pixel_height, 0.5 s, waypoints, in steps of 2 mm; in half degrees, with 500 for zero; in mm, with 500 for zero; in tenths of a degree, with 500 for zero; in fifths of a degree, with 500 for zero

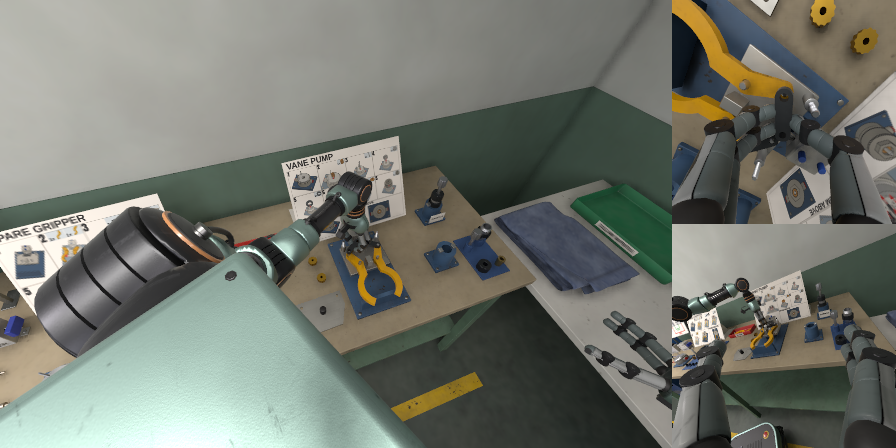R 514 554 177, -56 16 81, 80 33 50, 126, tips 0 -75 146, 12 74 147, -12 74 147. L 57 740 523, 4 100 -4, -79 6 61, 11, tips 0 14 144, 12 -15 146, -12 -14 146. Base. Head 46 51. Camera 1701, 0 77 63, 100 0 0

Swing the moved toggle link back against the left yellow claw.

R606335574 L353246472499500500489t500468480i500527486m500526487 B500500500
